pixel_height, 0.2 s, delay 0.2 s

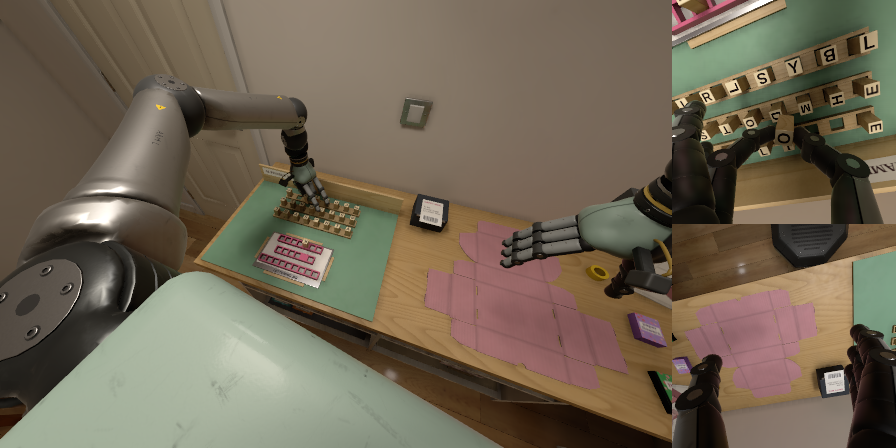R 366 337 162, 0 100 0, -88 0 47, 126, tips 0 -75 145, 23 74 147, 0 74 147, -23 74 147. L -110 604 593, 6 100 -5, -74 8 67, 13, tips 0 17 145, 23 -83 143, 0 -14 147, -23 -83 143. Base. Head 28 53. Camera 712, 0 80 60, 100 0 0

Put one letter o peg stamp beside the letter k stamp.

R560268376 L308214113501573501487t500491497i500503501m500513494r500503501 B500500500
